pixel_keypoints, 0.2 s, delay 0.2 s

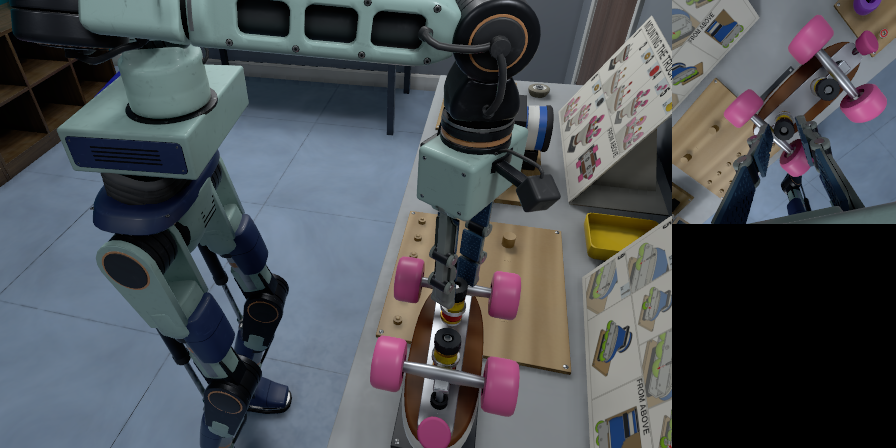R 137 61 599, 5 78 63, -70 47 -53, 36. Base. Camera 684, -4 -78 -63

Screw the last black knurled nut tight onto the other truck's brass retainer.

R630451499632560500605600498 B500500500
